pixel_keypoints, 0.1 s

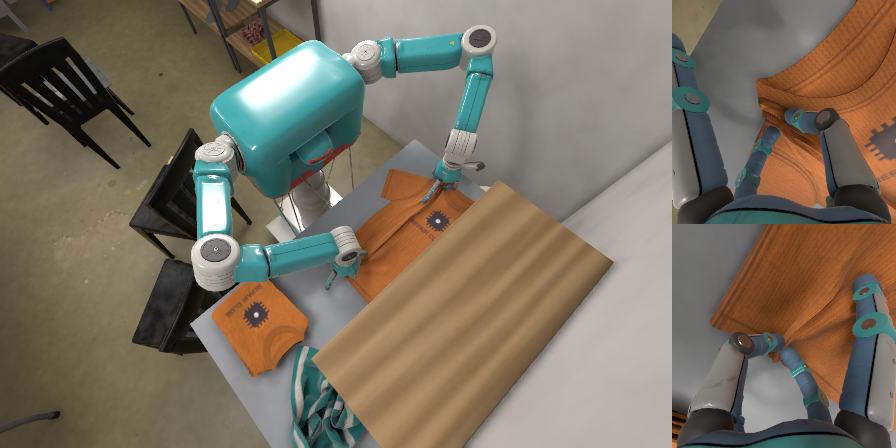R 32 141 969, 6 43 90, 66 66 -36, 0, tips 0 -8 121, 78 0 121, 0 4 118, -76 0 122. L 356 -128 1069, 7 43 90, 67 65 -36, 12, tips 0 10 123, 95 0 110, 0 -15 122, -95 0 110. Base. Camera 949, -7 -42 -90

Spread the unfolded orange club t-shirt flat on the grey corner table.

R508549504507565503512572503t500525481i498500501m500471474r500500500 L614410503607445505602439501t500496501i502500499m500503501r499500499 B500500500
